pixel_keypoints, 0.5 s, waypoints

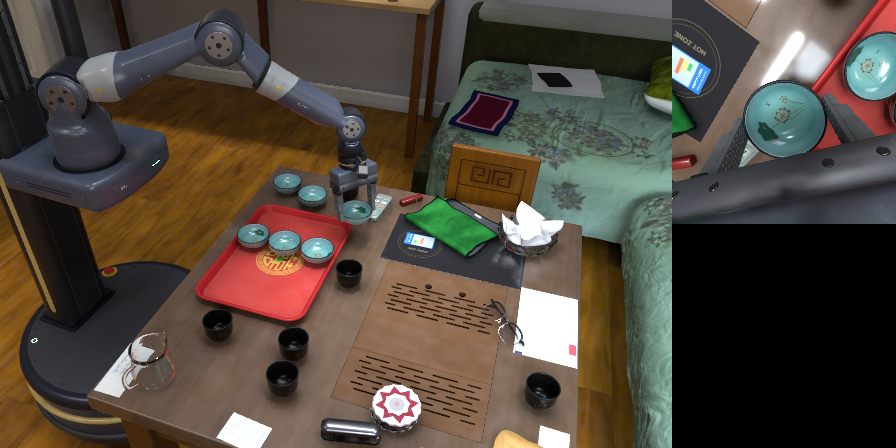R 51 -33 1435, 9 88 47, -85 31 -43, 81. Base. Camera 930, 1 -80 -60

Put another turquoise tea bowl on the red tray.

R491421515511482508476493519 B500500500
